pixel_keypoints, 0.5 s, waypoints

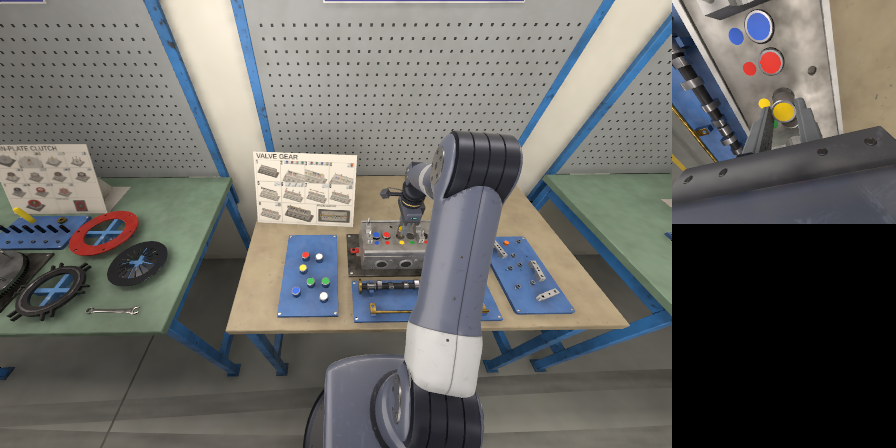R 233 14 837, -1 67 74, -1 -74 67, 29. Base. Head 0 48. Camera 778, 0 -67 -74

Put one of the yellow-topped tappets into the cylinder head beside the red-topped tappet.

R573468503566511507564499498 B500500500 E500500
